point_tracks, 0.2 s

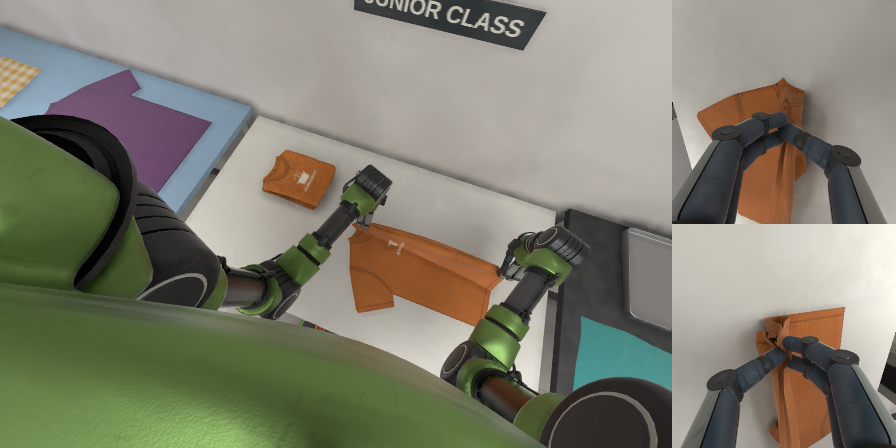R 501 140 839, -10 62 78, -36 71 -61, 0, tips 0 -6 142, 12 7 144, -12 7 144. L 94 -7 906, -10 62 77, 36 -70 61, 0, tips 0 4 141, 12 -5 144, -12 -6 144. Base. Camera 930, 0 -41 -91
0: (528.3, 247.7, 0.746)
1: (502.8, 267.2, 0.845)
2: (502.9, 272.6, 0.833)
3: (0.000, -0.006, 0.142)
4: (0.012, 0.007, 0.144)
5: (-0.012, 0.007, 0.144)
10: (371.3, 194.5, 0.813)
11: (365.0, 218.6, 0.912)
12: (363.1, 222.9, 0.900)
13: (0.000, 0.004, 0.141)
14: (0.012, -0.005, 0.144)
15: (-0.012, -0.006, 0.144)
base: (0.000, 0.000, 0.000)

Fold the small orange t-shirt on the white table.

0: (525.4, 243.9, 0.767)
1: (500.7, 264.6, 0.864)
2: (500.9, 269.7, 0.851)
3: (0.000, 0.015, 0.130)
4: (0.012, -0.010, 0.135)
5: (-0.012, -0.011, 0.135)
10: (372.6, 192.6, 0.835)
11: (365.7, 217.2, 0.932)
12: (364.0, 221.3, 0.919)
13: (0.000, -0.015, 0.129)
14: (0.012, 0.012, 0.136)
15: (-0.012, 0.012, 0.135)
